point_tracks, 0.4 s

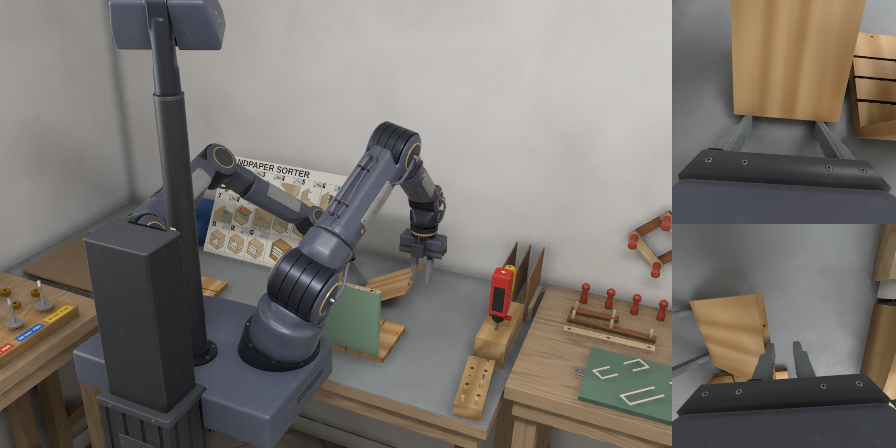R 221 136 1829, 1 90 43, 90 18 -40, 25. L 54 177 1944, 54 83 11, -43 39 -81, 90. Base. Camera 1019, 0 -90 -43
0: (422.7, 234.0, 1.777)
1: (412.5, 274.0, 1.838)
2: (429.1, 277.7, 1.820)
10: (330.8, 251.5, 1.930)
11: (346.3, 297.3, 1.899)
12: (362.8, 278.6, 1.989)
base: (0.000, 0.000, 0.000)

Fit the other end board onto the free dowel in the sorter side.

0: (402.8, 211.5, 1.778)
1: (392.4, 251.9, 1.839)
2: (409.3, 255.7, 1.821)
10: (330.4, 251.5, 1.930)
11: (346.1, 297.2, 1.897)
12: (362.7, 278.5, 1.987)
